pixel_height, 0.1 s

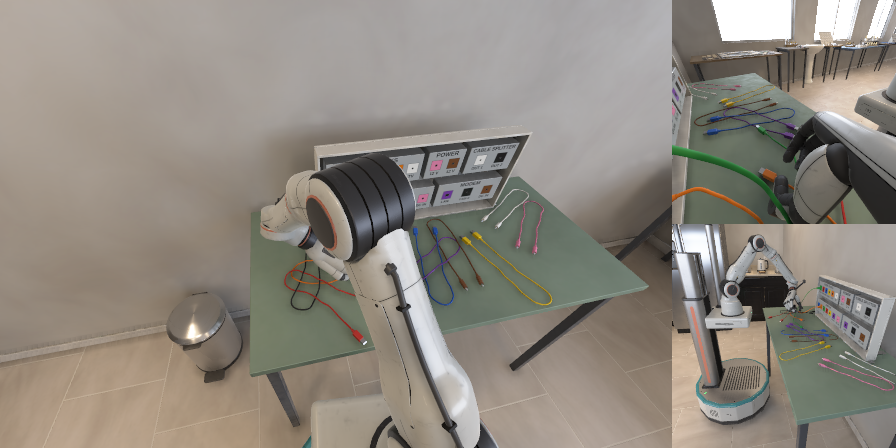R 65 676 548, 34 82 45, 81 -1 -59, 12, tips 24 43 154, 25 91 156, 9 61 105, -14 58 93, -31 55 85. Base. Camera 731, 0 70 72, 100 0 0

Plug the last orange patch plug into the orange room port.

R356255053500500501499t500500500i500500500m500500500r500500499l500500500 B500500500
